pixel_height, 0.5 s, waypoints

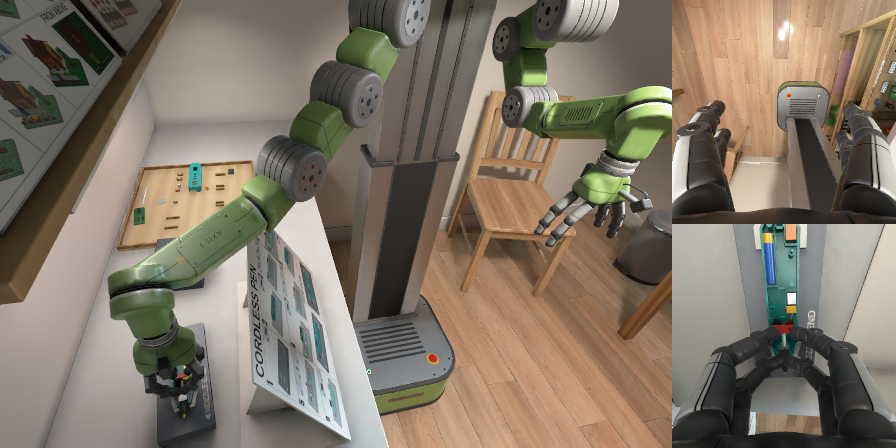R -252 673 355, -1 100 2, 94 0 34, 11, tips 19 -12 147, 18 14 147, -18 6 145, -18 -7 145. L 525 481 599, 0 100 0, -97 0 -23, 126, tips 18 74 147, 18 -74 147, -18 -74 147, -18 74 147. Base. Camera 734, 3 63 78, 100 -5 0

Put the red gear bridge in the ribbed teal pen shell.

R179381056500500500489t500506497i500491496m500497498r500503498 L575230253500500500500 B500500500
